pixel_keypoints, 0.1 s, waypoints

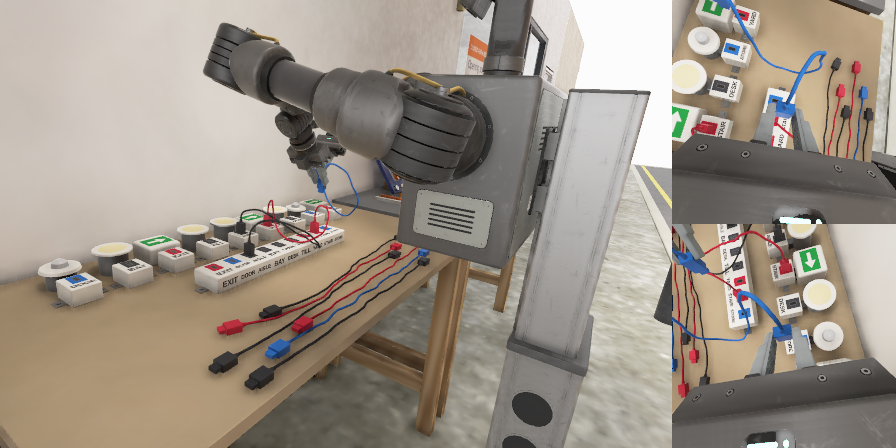R -56 -189 1334, -39 88 -25, -82 -21 53, 23. L -46 -127 1127, 28 65 70, 83 19 -52, 23. Base. Camera 400, 7 -96 -28

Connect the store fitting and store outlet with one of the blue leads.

R493386521481429524476428515 L473402542489447546484446535 B500500500
